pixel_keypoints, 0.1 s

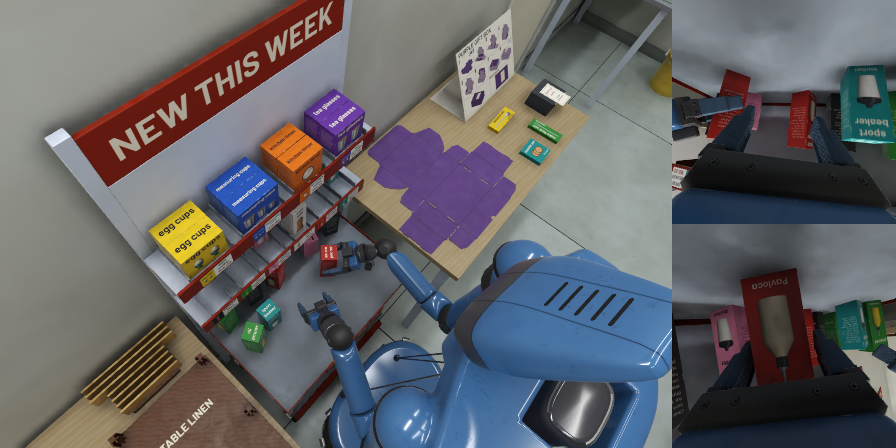R -36 135 1527, -93 23 30, 6 88 -48, 78. L -76 258 1401, -39 -27 88, -89 34 -29, 79. Base. Camera 2160, 7 -48 -87

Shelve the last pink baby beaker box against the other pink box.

R520544500488540497490570503 L490641500 B500500500
